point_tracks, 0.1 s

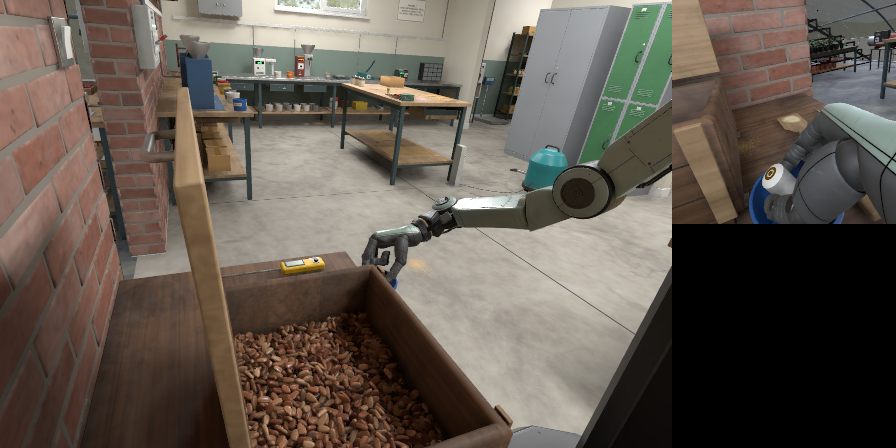R 100 130 934, -35 89 -30, -94 -31 17, 14, tips 20 32 148, 20 78 150, 9 54 77, -14 51 68. Camera 568, 6 -90 -43
0: (390.0, 232.3, 0.970)
1: (382.0, 278.0, 0.931)
2: (368.8, 273.4, 0.937)
3: (0.020, 0.032, 0.148)
4: (0.020, 0.078, 0.150)
5: (0.009, 0.054, 0.077)
6: (-0.014, 0.051, 0.068)

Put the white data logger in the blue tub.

0: (390.2, 233.4, 0.971)
1: (379.4, 278.2, 0.934)
2: (371.7, 275.5, 0.937)
3: (0.020, 0.034, 0.148)
4: (0.020, 0.076, 0.149)
5: (0.009, 0.054, 0.076)
